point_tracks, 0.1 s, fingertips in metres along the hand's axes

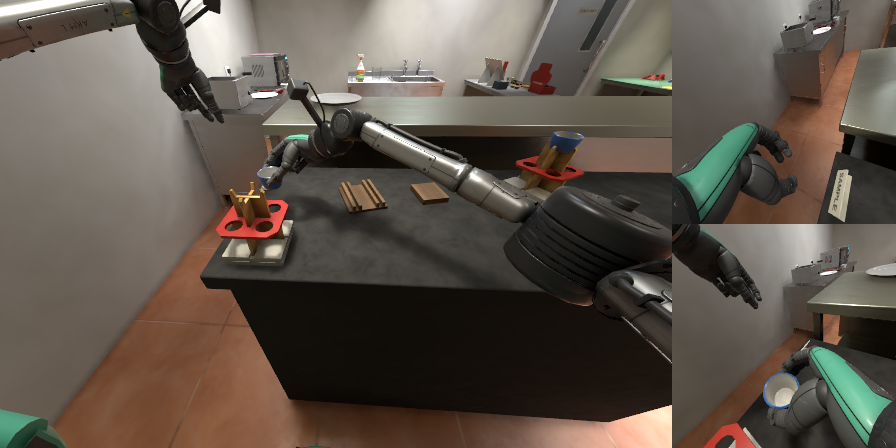R -147 -111 508, -70 66 27, -29 -61 74, 45, tips 15 16 124, 23 76 125, 7 75 125, -10 41 57, -22 41 52. L -285 -256 532, 25 60 76, 70 43 -57, 26, tips 15 -26 124, 24 -67 126, 6 -68 125, -10 -40 66, -22 -39 59. Base. Head 8 34. Camera 1334, -1 -77 -64
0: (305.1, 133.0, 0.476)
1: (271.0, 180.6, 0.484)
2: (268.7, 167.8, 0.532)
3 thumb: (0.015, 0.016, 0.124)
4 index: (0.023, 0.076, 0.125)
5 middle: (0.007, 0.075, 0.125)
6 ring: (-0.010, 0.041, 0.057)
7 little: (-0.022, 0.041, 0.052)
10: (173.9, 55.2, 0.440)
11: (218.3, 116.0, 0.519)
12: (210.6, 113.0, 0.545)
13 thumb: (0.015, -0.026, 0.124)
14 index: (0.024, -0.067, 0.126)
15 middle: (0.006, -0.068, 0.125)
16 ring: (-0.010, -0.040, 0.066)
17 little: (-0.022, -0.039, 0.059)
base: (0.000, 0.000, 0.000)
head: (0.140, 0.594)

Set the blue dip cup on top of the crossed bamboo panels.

0: (298.4, 106.4, 0.433)
1: (263.2, 159.7, 0.439)
2: (258.6, 150.7, 0.474)
3 thumb: (0.016, 0.030, 0.122)
4 index: (0.023, 0.070, 0.124)
5 middle: (0.007, 0.069, 0.123)
6 ring: (-0.011, 0.042, 0.056)
7 little: (-0.022, 0.042, 0.051)
10: (174.0, 55.6, 0.441)
11: (218.3, 116.3, 0.519)
12: (210.6, 113.3, 0.545)
17 little: (-0.021, -0.039, 0.059)
